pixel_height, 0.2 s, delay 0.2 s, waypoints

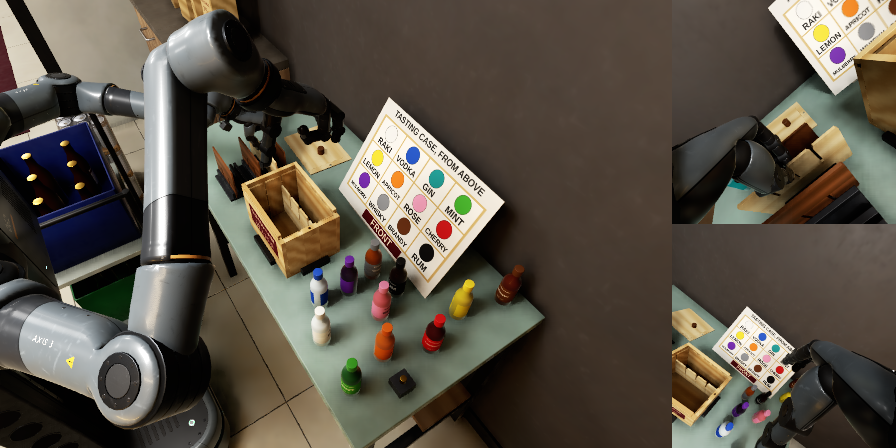R -59 439 526, 0 100 0, 83 0 56, 96, tips 17 -13 122, 29 106 123, 6 107 125, -13 40 67. L -219 804 964, -1 100 1, -87 0 -49, 0, tips 17 -39 123, 24 -54 125, 6 -53 124, -13 -40 64. Base. Camera 911, 0 77 64, 100 1 0

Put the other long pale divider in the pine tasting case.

R298144472500500500500t500500500r500500500 L259138125500501499500t503474487i499514494m500514492r500500495 B499500501
